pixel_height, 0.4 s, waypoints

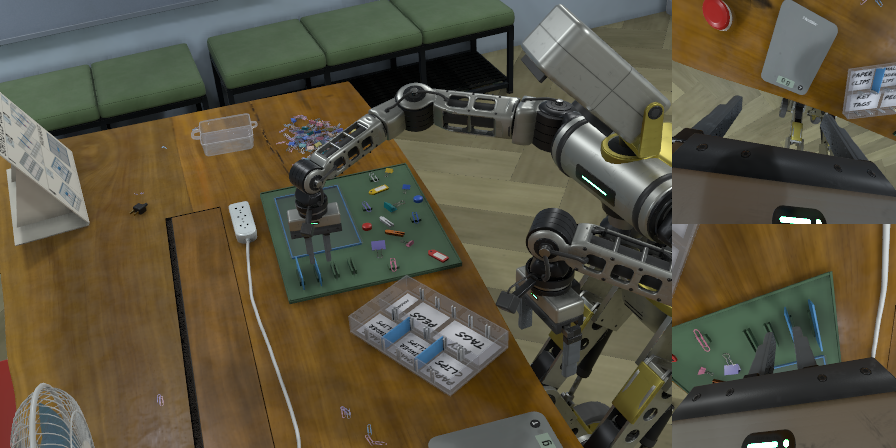R -158 1163 1540, 1 100 0, -99 1 -13, 25. L 226 957 995, 0 100 0, -37 0 93, 110. Base. Camera 1238, -6 57 82, 99 10 0

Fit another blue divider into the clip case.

R314253071500491501500 L545343280 B500500500
